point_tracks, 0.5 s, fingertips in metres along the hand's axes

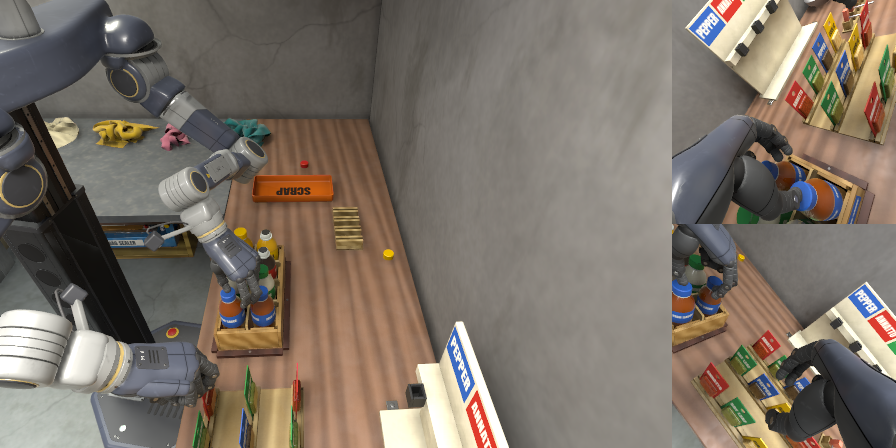R -232 249 598, -4 76 65, 91 -25 34, 37, tips 15 21 125, 23 73 125, 6 73 126, -10 40 66, -21 39 60. L -203 144 820, -5 75 66, -84 -39 38, 39, tips 14 -19 124, 24 -73 126, 7 -73 125, -10 -40 66, -21 -39 60. Base. Camera 834, 4 -75 -66
0: (160.3, 344.4, 0.520)
1: (160.2, 396.7, 0.589)
2: (199.9, 381.6, 0.608)
3 thumb: (0.015, 0.021, 0.125)
4 index: (0.023, 0.073, 0.125)
5 middle: (0.006, 0.073, 0.126)
6 ring: (-0.010, 0.040, 0.066)
7 little: (-0.021, 0.039, 0.060)
10: (228.6, 252.3, 0.741)
11: (225.3, 286.8, 0.831)
12: (246.7, 300.1, 0.808)
13 thumb: (0.014, -0.019, 0.124)
14 index: (0.024, -0.073, 0.126)
15 middle: (0.007, -0.073, 0.125)
16 ring: (-0.010, -0.040, 0.066)
17 little: (-0.021, -0.039, 0.060)
base: (0.000, 0.000, 0.000)

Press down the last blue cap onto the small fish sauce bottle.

0: (162.0, 345.7, 0.519)
1: (161.5, 397.8, 0.588)
2: (201.3, 382.7, 0.608)
3 thumb: (0.015, 0.021, 0.124)
5 middle: (0.006, 0.074, 0.126)
10: (227.3, 242.2, 0.729)
11: (225.5, 278.8, 0.819)
12: (245.9, 291.0, 0.798)
13 thumb: (0.016, -0.023, 0.125)
15 middle: (0.006, -0.074, 0.125)
